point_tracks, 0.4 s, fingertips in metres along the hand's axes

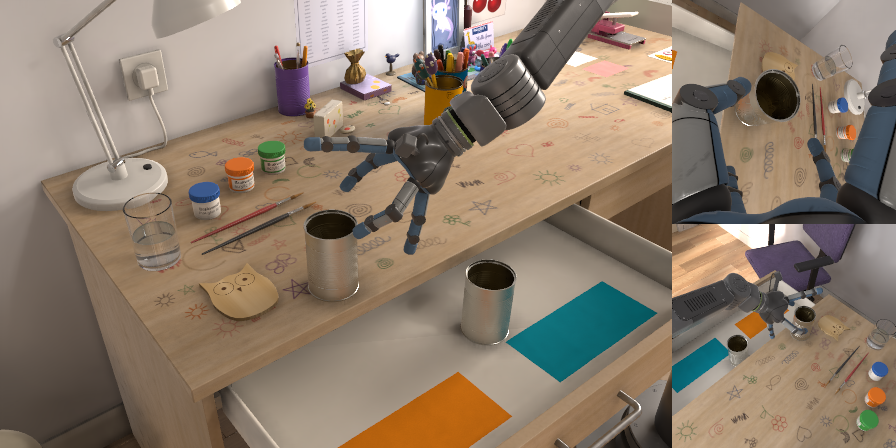R 27 -26 926, -78 57 26, -13 -55 82, 101, tips 0 -59 147, 115 0 129, 0 59 147, -115 0 129. Camera 625, -3 -83 -56
0: (424.6, 152.7, 0.895)
1: (361.7, 229.0, 0.876)
2: (348.0, 182.6, 0.976)
3 thumb: (0.000, -0.059, 0.147)
4 index: (0.115, 0.000, 0.129)
5 middle: (0.000, 0.059, 0.147)
6 ring: (-0.115, 0.000, 0.129)

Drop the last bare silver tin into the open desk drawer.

0: (405.4, 174.1, 0.894)
1: (340.5, 244.4, 0.888)
2: (331.6, 207.7, 0.963)
3 thumb: (0.000, -0.043, 0.147)
5 middle: (0.000, 0.042, 0.147)
